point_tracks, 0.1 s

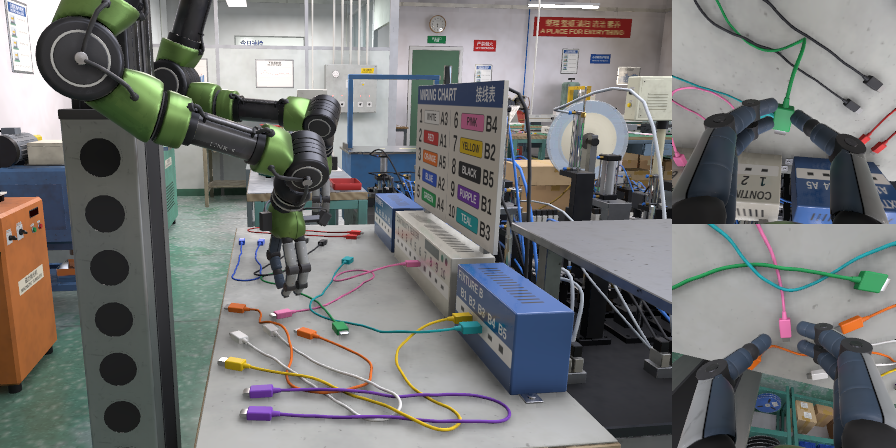R -89 106 1010, -1 98 21, 52 19 -83, 28, tips 0 -23 145, 12 22 147, -12 22 147. L -39 -26 1351, -1 98 19, -12 -19 97, 14, tips 0 16 144, 12 -15 146, -12 -17 146. Base. Camera 383, 0 -98 -22
0: (284.3, 216.4, 0.984)
1: (279.0, 279.1, 1.030)
2: (291.0, 286.5, 0.990)
3: (0.000, -0.023, 0.145)
4: (0.012, 0.022, 0.147)
5: (-0.012, 0.022, 0.147)
10: (318.4, 161.0, 1.327)
11: (317.7, 210.6, 1.368)
12: (319.0, 213.1, 1.334)
13: (0.000, 0.016, 0.144)
14: (0.012, -0.015, 0.146)
15: (-0.012, -0.017, 0.146)
base: (0.000, 0.000, 0.000)

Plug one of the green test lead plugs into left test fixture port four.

0: (283.8, 217.9, 0.986)
1: (278.7, 280.3, 1.033)
2: (289.8, 288.0, 0.992)
10: (335.1, 162.6, 1.395)
11: (334.7, 210.2, 1.429)
12: (335.7, 211.6, 1.409)
13: (0.000, -0.010, 0.131)
14: (0.012, 0.009, 0.135)
15: (-0.012, 0.007, 0.135)
